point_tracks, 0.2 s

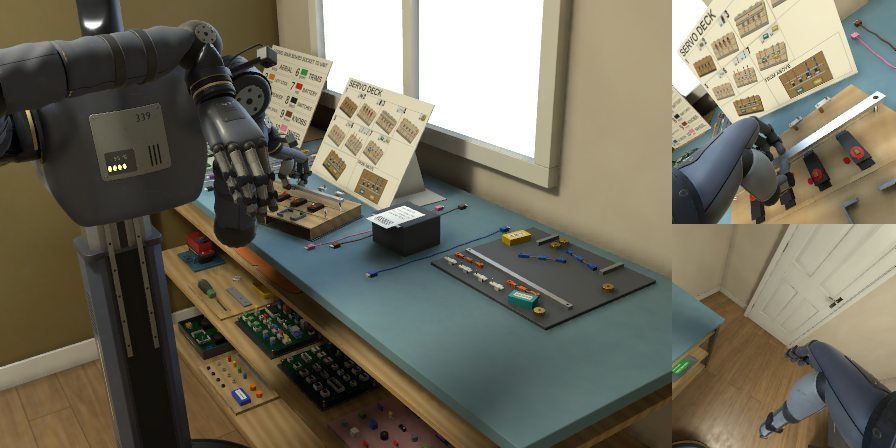R -122 -45 1067, 5 92 40, 52 32 -79, 96, tips 15 -12 123, 21 106 124, 4 106 125, -13 107 122, -28 104 102. L -102 -90 1939, 5 92 40, -67 33 -67, 2, tips 18 -35 106, 18 -58 108, 6 -45 65, -10 -42 57, -22 -41 52. Base. Camera 1544, -5 -92 -40
0: (241.4, 109.3, 1.020)
1: (232.8, 180.5, 1.113)
2: (267.9, 203.4, 1.022)
3: (0.015, -0.012, 0.123)
4: (0.021, 0.106, 0.124)
5: (0.004, 0.106, 0.125)
6: (-0.013, 0.107, 0.122)
7: (-0.028, 0.104, 0.102)
10: (292.3, 144.0, 1.892)
11: (292.8, 189.6, 1.932)
12: (298.6, 187.1, 1.947)
13: (0.018, -0.035, 0.106)
14: (0.018, -0.058, 0.108)
15: (0.006, -0.045, 0.065)
16: (-0.010, -0.042, 0.057)
17: (-0.022, -0.041, 0.052)
base: (0.000, 0.000, 0.000)

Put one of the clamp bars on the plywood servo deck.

0: (241.4, 109.3, 1.020)
1: (232.8, 180.4, 1.113)
2: (267.9, 203.3, 1.022)
10: (291.4, 144.0, 1.893)
11: (293.0, 189.5, 1.934)
12: (298.4, 187.1, 1.947)
13: (0.017, -0.038, 0.105)
14: (0.019, -0.054, 0.106)
16: (-0.011, -0.042, 0.057)
17: (-0.021, -0.040, 0.053)
